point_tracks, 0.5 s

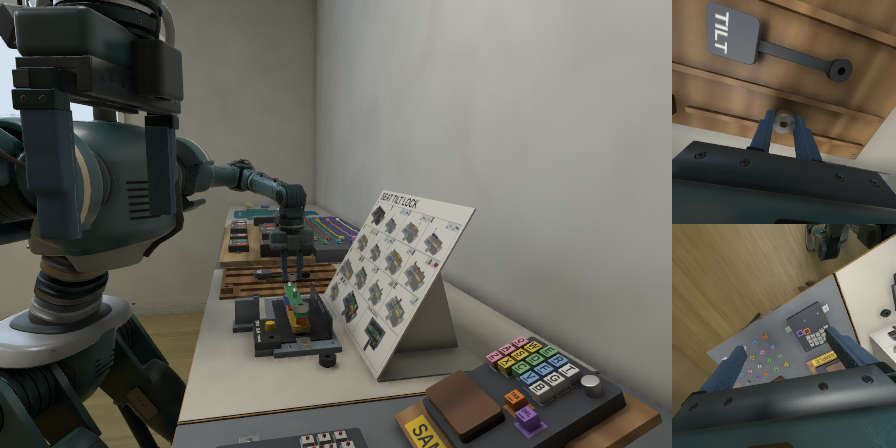R -157 -12 306, -1 99 15, 9 -14 99, 110. L -116 135 1104, 0 99 15, 97 -4 25, 27. Base. Camera 332, 1 -99 -15
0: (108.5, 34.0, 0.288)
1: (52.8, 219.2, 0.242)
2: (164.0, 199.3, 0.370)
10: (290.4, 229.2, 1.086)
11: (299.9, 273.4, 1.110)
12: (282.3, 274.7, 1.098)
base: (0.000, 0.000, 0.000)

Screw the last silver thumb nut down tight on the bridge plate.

0: (108.4, 34.1, 0.288)
1: (52.7, 219.4, 0.242)
2: (164.0, 199.4, 0.370)
10: (289.5, 210.6, 0.987)
11: (292.7, 259.5, 1.012)
12: (287.3, 261.1, 0.996)
